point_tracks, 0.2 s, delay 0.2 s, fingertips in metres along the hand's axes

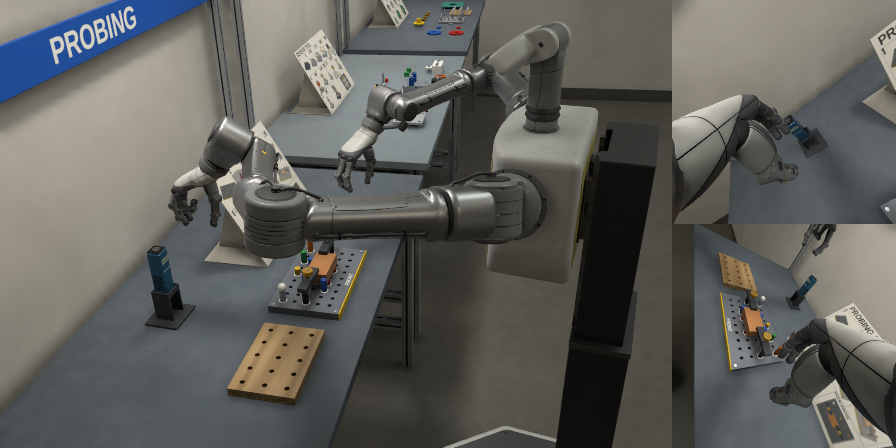R 61 -113 1862, 5 87 48, -84 30 -46, 49, tips 13 18 134, 26 83 136, 7 84 135, -11 44 71. L -304 -12 1520, 5 87 48, 95 10 -28, 50, tips 13 -18 134, 26 -84 136, 7 -84 136, -11 -43 71. Base. Camera 1000, -5 -87 -48
0: (355.7, 141.3, 1.805)
1: (367.4, 178.6, 1.878)
2: (346.7, 185.4, 1.847)
3 thumb: (0.013, 0.018, 0.134)
4 index: (0.026, 0.083, 0.136)
5 middle: (0.007, 0.084, 0.135)
6 ring: (-0.011, 0.044, 0.071)
10: (191.1, 169.1, 1.462)
11: (213.5, 219.4, 1.510)
12: (185.6, 216.4, 1.530)
13 thumb: (0.013, -0.018, 0.134)
14 index: (0.026, -0.084, 0.136)
15 middle: (0.007, -0.084, 0.136)
16 ring: (-0.011, -0.043, 0.071)
base: (0.000, 0.000, 0.000)

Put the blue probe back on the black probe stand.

done
